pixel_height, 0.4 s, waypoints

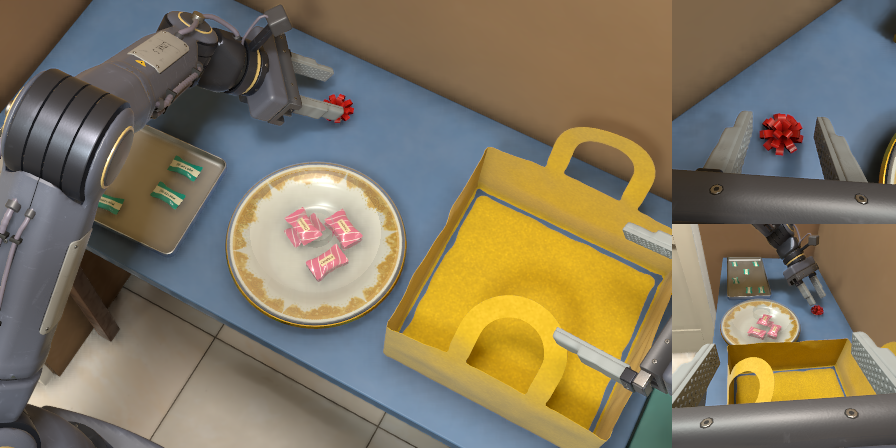R 244 835 323, -71 37 60, 58 -17 79, 110. L -14 1070 686, 75 65 16, 21 0 -98, 51. Camera 1124, 0 91 42, 100 0 0

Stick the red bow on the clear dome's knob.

R602286289500500500500 L334104019501500500500
